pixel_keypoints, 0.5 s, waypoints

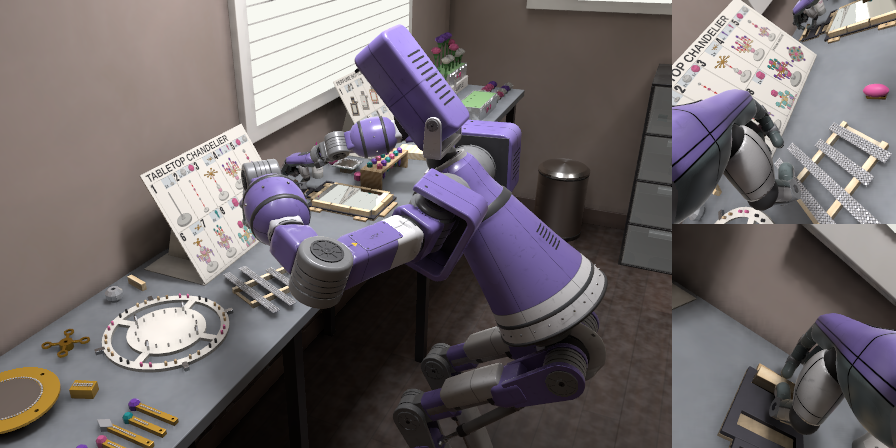R -142 -124 2056, -26 78 57, -83 -48 28, 2, tips 18 33 107, 18 56 109, 6 45 65, -10 42 58. L -165 30 1466, 0 88 48, 31 45 -84, 11, tips 18 -29 107, 18 -66 108, 6 -44 74, -10 -41 66. Base. Camera 827, -3 -89 -45

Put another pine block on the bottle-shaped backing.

R464392504456443501454440500t500505498i500495497m500500500r500499501 L424447500428524498425512502t500500500i500500500m500500499r500500500 B500500500
